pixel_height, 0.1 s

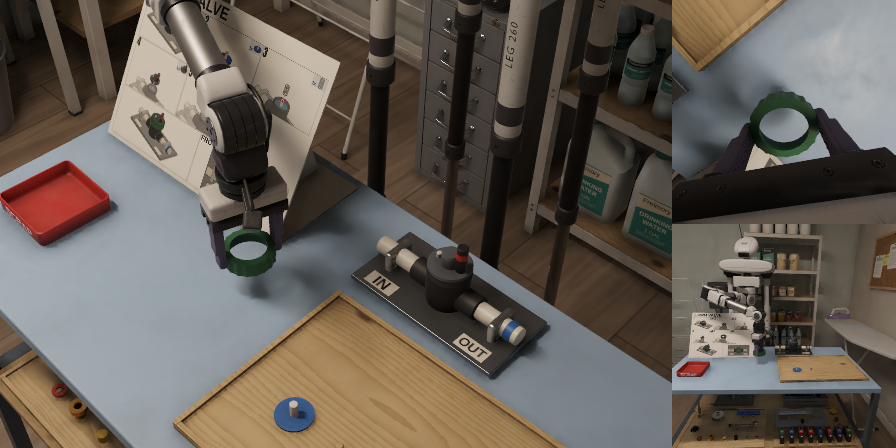R -132 945 945, -1 100 0, -90 -1 -44, 73. Base. Camera 1018, -1 69 73, 100 1 0

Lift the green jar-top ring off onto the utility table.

R219258045500514500490
